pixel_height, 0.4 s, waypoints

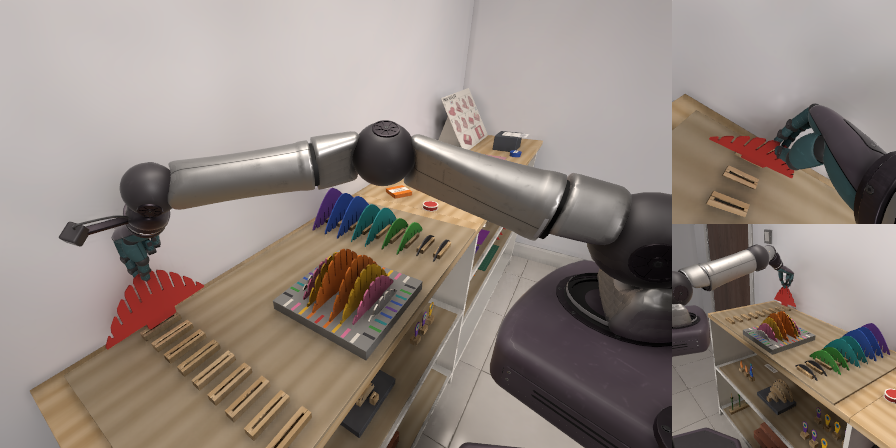R -389 368 514, -7 100 6, -79 -9 61, 0, tips 15 40 124, 23 52 125, 7 53 125, -10 40 60, -21 40 54. Base. Camera 524, -2 48 88, 100 5 0

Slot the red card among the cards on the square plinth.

R150262177t502515495i498493497m499494496r499502496l500501497
